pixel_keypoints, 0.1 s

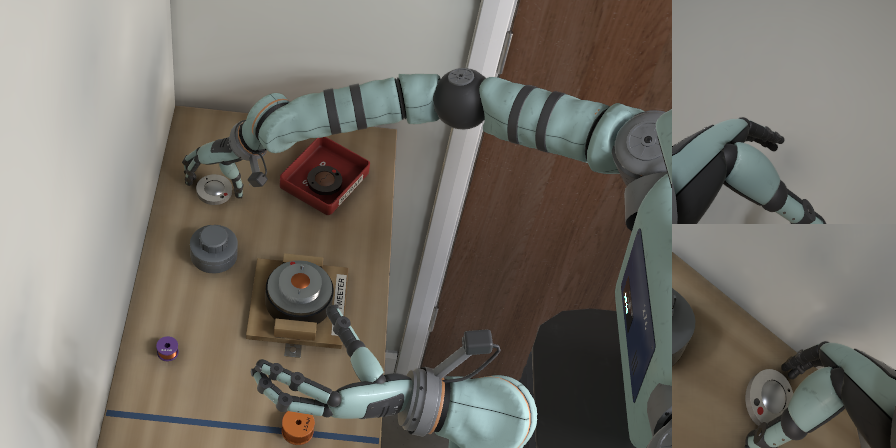R -202 -64 1836, -8 62 78, -95 -29 13, 73, tips 13 -4 104, 18 83 106, 4 82 106. L -34 113 1055, -71 -65 27, 66 -49 56, 81, tips 13 10 103, 18 -89 104, 3 -89 105. Base. Camera 1423, 8 -62 -78

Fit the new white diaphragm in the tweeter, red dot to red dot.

R378368500403453500354430500t500503500i500498500m500498500 L554805500 B500500500
